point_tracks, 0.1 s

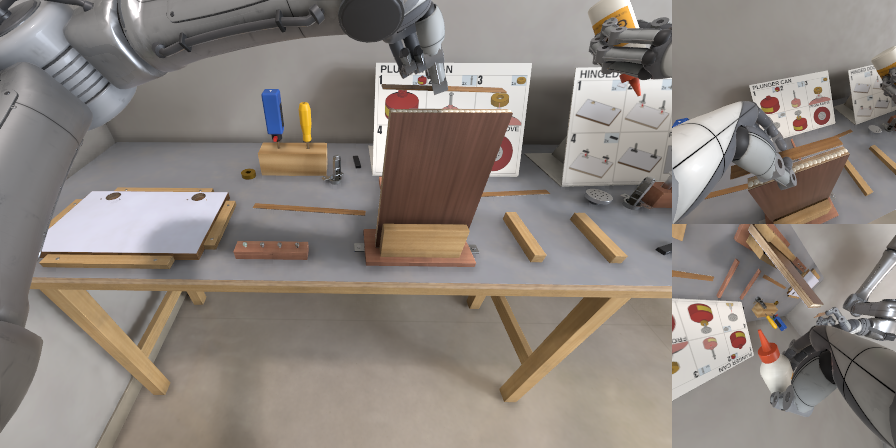R 427 -279 438, -17 -69 70, -92 37 15, 37, tips 14 24 134, 25 77 135, 7 78 135, -11 72 131. L 148 -201 428, 49 66 56, -2 66 -75, 4, tips 17 -36 122, 19 -65 124, 7 -48 71, -11 -46 64. Base. Camera 454, 0 -76 -65
0: (705.5, 61.1, 0.354)
1: (641.2, 27.7, 0.434)
2: (601.0, 45.2, 0.442)
3: (0.014, 0.024, 0.134)
4: (0.025, 0.077, 0.135)
5: (0.007, 0.078, 0.135)
6: (-0.011, 0.072, 0.131)
10: (407.5, -5.2, 0.360)
11: (438.7, 87.9, 0.419)
12: (434.8, 82.8, 0.437)
13: (0.017, -0.036, 0.122)
14: (0.019, -0.065, 0.124)
15: (0.007, -0.048, 0.071)
16: (-0.011, -0.046, 0.064)
base: (0.000, 0.000, 0.000)

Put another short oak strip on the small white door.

0: (705.2, 60.8, 0.354)
1: (635.5, 29.7, 0.435)
2: (605.9, 42.7, 0.441)
3: (0.015, 0.053, 0.125)
4: (0.022, 0.059, 0.130)
5: (0.006, 0.066, 0.132)
10: (421.8, 2.9, 0.358)
11: (451.3, 94.5, 0.418)
12: (447.6, 90.0, 0.433)
13: (0.017, -0.041, 0.120)
14: (0.019, -0.061, 0.122)
